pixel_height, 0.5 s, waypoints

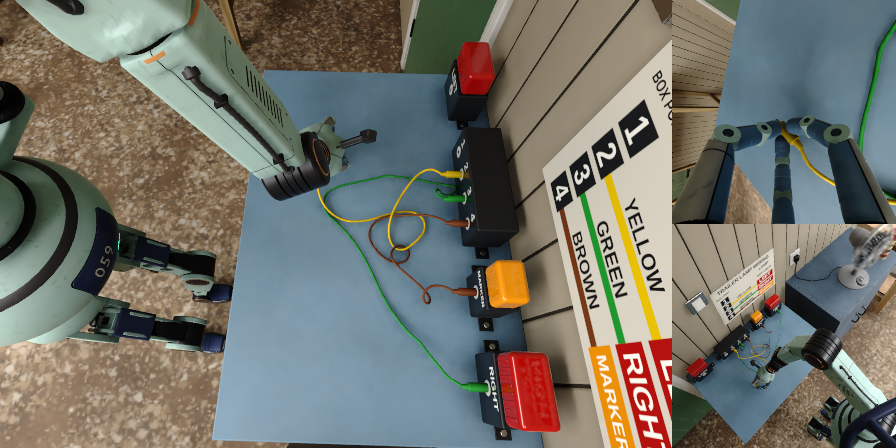R -12 588 412, 16 74 65, -19 67 -72, 9, tips 0 -12 143, 12 4 144, -12 4 144. Base. Camera 628, 0 92 39, 100 0 0

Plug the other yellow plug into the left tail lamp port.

R378103034486568504491i494499498m506499497 B500500500
